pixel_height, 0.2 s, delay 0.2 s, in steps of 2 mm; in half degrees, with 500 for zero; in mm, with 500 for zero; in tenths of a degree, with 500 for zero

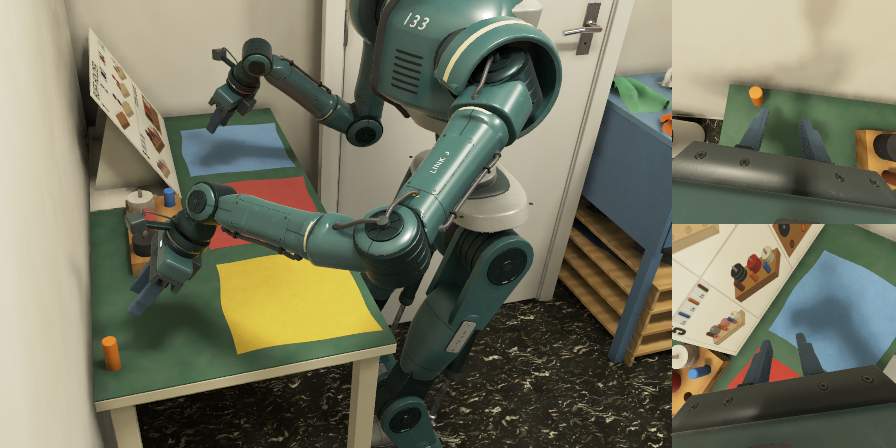R -241 670 1398, -47 85 24, 46 0 89, 34. L -287 705 832, -60 79 -10, -19 -1 98, 43. Base. Camera 1583, 2 55 83, 100 -4 0

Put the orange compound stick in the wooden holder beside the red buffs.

L117327429500496501500 B500500500
